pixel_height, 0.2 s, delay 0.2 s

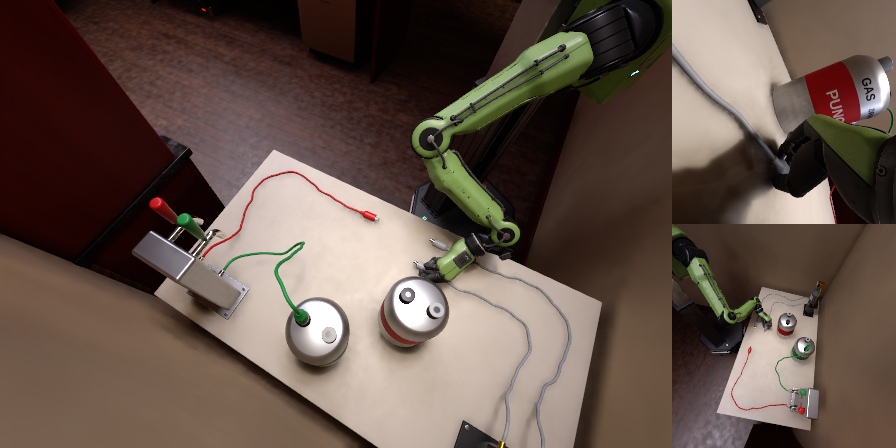R 239 839 266, -51 83 23, -58 -14 -80, 17, tips 14 31 124, 24 62 126, 7 63 125, -10 40 60. Base. Camera 856, -2 90 44, 100 3 0

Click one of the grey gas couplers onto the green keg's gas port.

R431265052498498507485t503522492i498486496m499489496r500502496 B500500500
